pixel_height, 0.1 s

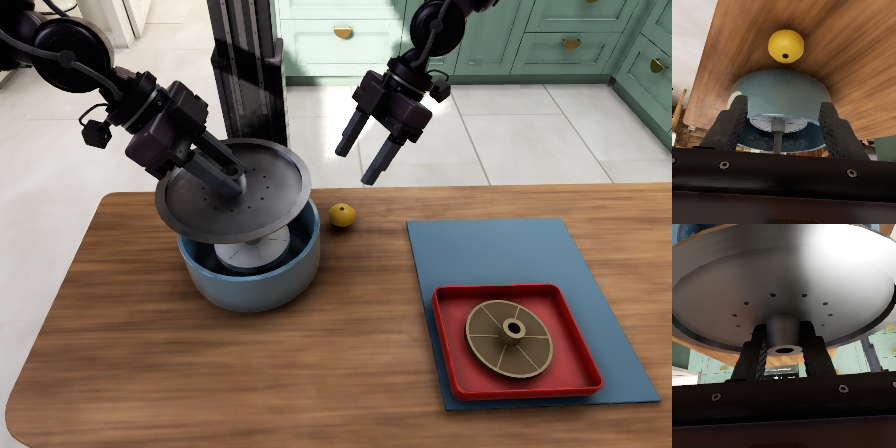R -126 364 407, 64 77 -2, 4 0 100, 29. L 38 407 493, -47 84 -28, 51 0 -86, 65. Base. Camera 530, 1 74 67, 100 -2 0

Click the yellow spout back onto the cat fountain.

R241186154500500500471 L360176088500500500500 B500500500
